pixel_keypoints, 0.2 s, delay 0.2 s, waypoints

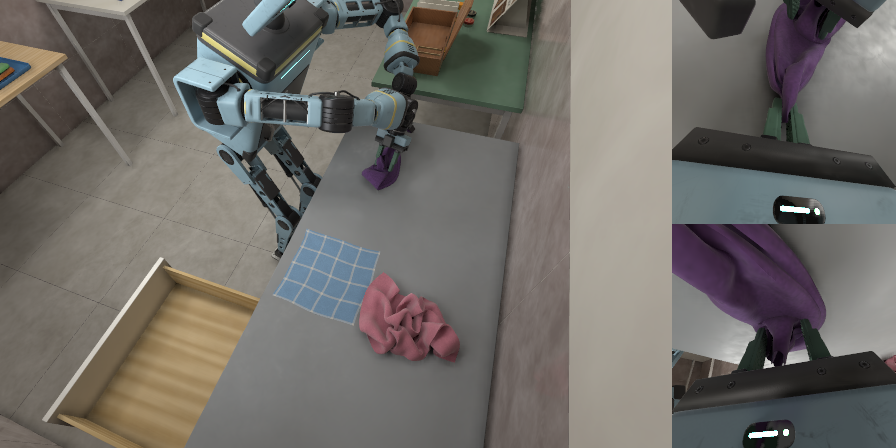R 173 -212 1288, -24 83 51, 81 46 -37, 46. L 222 -316 1374, -15 97 18, -97 -19 17, 8. Base. Camera 1792, -4 -57 -82

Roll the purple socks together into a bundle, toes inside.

R559363502536402507560418497 L563328501554375500558376502 B500500500
